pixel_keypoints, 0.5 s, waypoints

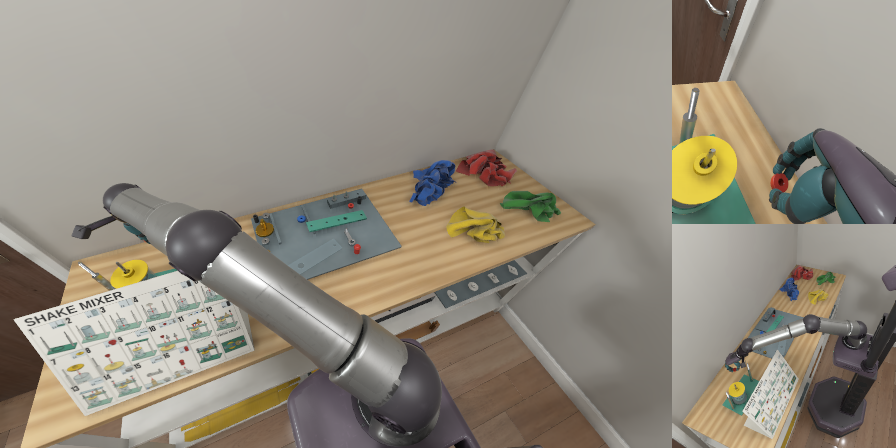R -547 38 789, 0 66 75, -74 -50 44, 16, tips 15 31 124, 24 61 125, 7 63 125, -10 42 56, -22 42 51. Base. Camera 833, 0 -66 -75

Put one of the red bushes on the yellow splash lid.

R243494425277541439273535430t501512497i499495499m500494498r500500500l501500501
